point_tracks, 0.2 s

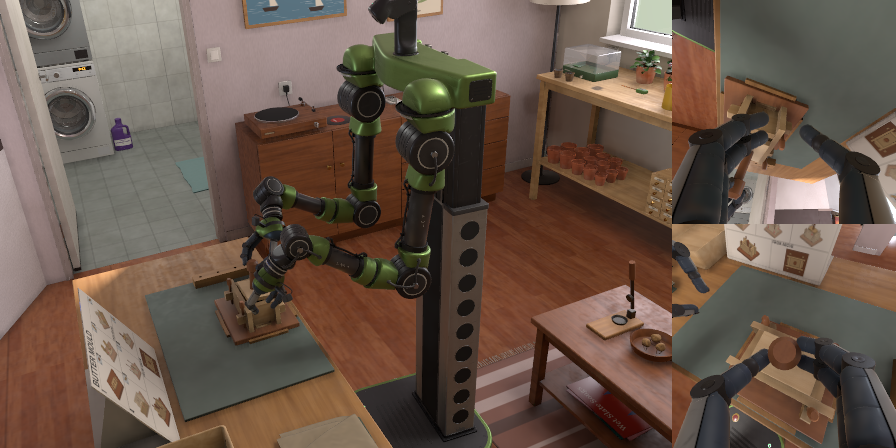R -245 120 1888, -41 90 -16, -80 -27 53, 25, tips 0 -21 144, 12 21 146, -12 20 146. L -197 223 1734, -19 68 71, -75 36 -55, 33, tips 0 26 146, 12 -25 146, -12 -25 147. Base. Camera 1996, -5 -88 -47
0: (270.1, 227.0, 1.908)
1: (258.4, 265.5, 1.876)
2: (247.3, 260.9, 1.900)
3: (0.000, -0.021, 0.144)
4: (0.012, 0.021, 0.146)
5: (-0.012, 0.020, 0.146)
10: (268.0, 277.5, 1.649)
11: (254.8, 308.9, 1.719)
12: (270.7, 300.4, 1.748)
13: (0.000, 0.026, 0.146)
14: (0.012, -0.025, 0.146)
15: (-0.012, -0.025, 0.147)
base: (0.000, 0.000, 0.000)

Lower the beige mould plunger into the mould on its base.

0: (266.5, 231.8, 1.898)
1: (255.0, 270.7, 1.881)
2: (247.5, 267.5, 1.897)
3: (0.000, 0.005, 0.133)
4: (0.012, -0.002, 0.137)
5: (-0.012, -0.003, 0.137)
10: (267.9, 277.7, 1.648)
11: (254.7, 309.0, 1.719)
12: (270.6, 300.5, 1.748)
13: (0.000, 0.025, 0.146)
